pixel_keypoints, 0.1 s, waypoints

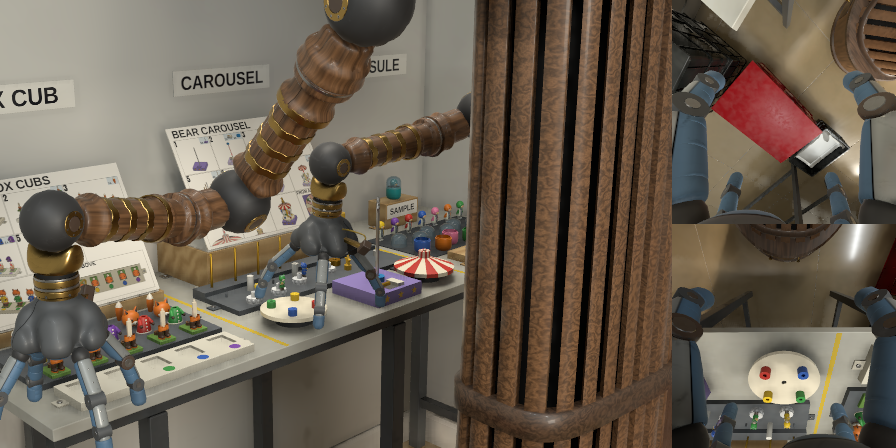R -32 149 1864, -7 94 32, -100 -7 -1, 195, tips 0 -120 172, 121 0 172, 0 121 172, -120 0 173. L -374 269 1287, 0 97 25, 76 -16 63, 195, tips 0 110 179, 110 0 179, 0 -110 179, -110 0 179. Base. Camera 1487, 0 -97 -25

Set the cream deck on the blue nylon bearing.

R486541503535630503429617503t500499500i500500500m500500500r500500500 L226666500 B500500500
